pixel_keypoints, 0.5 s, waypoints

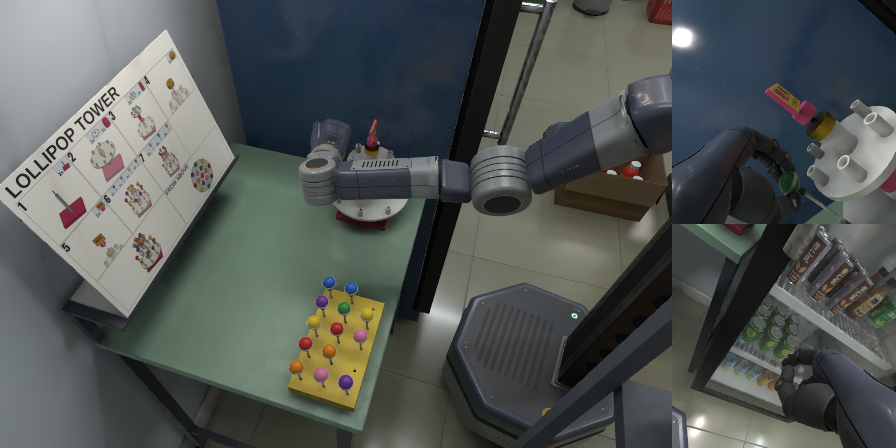R 549 -156 1201, 2 63 78, -87 -37 32, 0, tips 33 78 95, 29 110 122, 6 40 64, -10 37 59, -22 38 55. L -2 -165 1026, -8 7 99, -26 96 -9, 17, tips 16 -30 124, 24 -64 125, 6 -61 124, -10 -43 56, -22 -42 51. Base. Camera 1652, -1 -63 -78

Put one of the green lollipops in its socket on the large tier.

R727354500714410500706407500t500500500i499499500m500500500r500500500l501499501 L502371511496399510498384509t501489497i499507498m500503499r500500500l501501501 B500500500
